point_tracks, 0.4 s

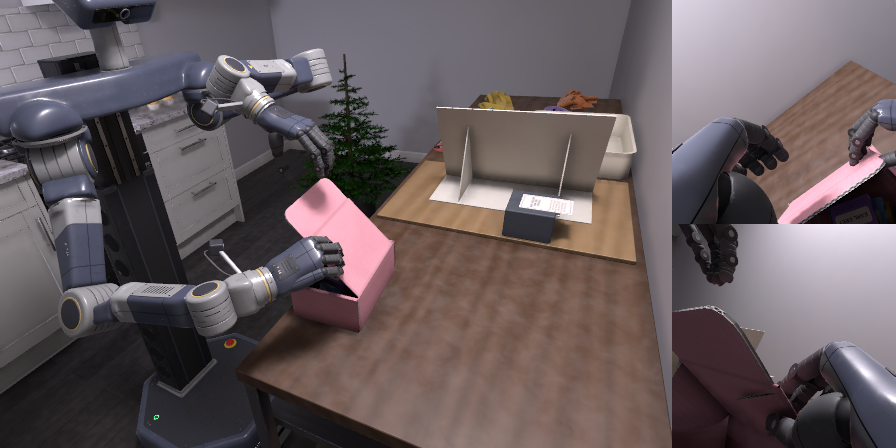R -12 60 795, 57 6 82, 65 -64 -41, 1, tips 18 39 123, 23 56 125, 4 54 124, -12 51 121, -27 53 110. L -61 -99 818, 31 88 36, -82 5 56, 65, tips 15 -7 124, 21 -87 125, 4 -87 125, -12 -87 121, -27 -89 109. Base. Camera 587, -8 -87 -49
0: (286.0, 255.1, 0.697)
1: (324.9, 258.1, 0.799)
2: (331.9, 251.4, 0.791)
3: (0.018, 0.039, 0.123)
4: (0.023, 0.056, 0.125)
5: (0.004, 0.054, 0.124)
6: (-0.012, 0.051, 0.121)
7: (-0.027, 0.053, 0.110)
10: (281.9, 112.1, 0.775)
11: (286.8, 175.0, 0.842)
12: (321.2, 169.6, 0.794)
13: (0.015, -0.007, 0.124)
14: (0.021, -0.087, 0.125)
15: (0.004, -0.087, 0.125)
16: (-0.012, -0.087, 0.121)
17: (-0.027, -0.089, 0.109)
base: (0.000, 0.000, 0.000)

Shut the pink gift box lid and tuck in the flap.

0: (287.6, 255.8, 0.699)
1: (326.0, 259.0, 0.801)
2: (332.8, 252.5, 0.793)
3: (0.015, 0.070, 0.108)
4: (0.019, 0.036, 0.115)
5: (0.005, 0.043, 0.118)
6: (-0.012, 0.048, 0.119)
10: (299.8, 126.4, 0.762)
11: (303.1, 189.1, 0.830)
12: (340.2, 183.7, 0.784)
17: (-0.027, -0.090, 0.109)
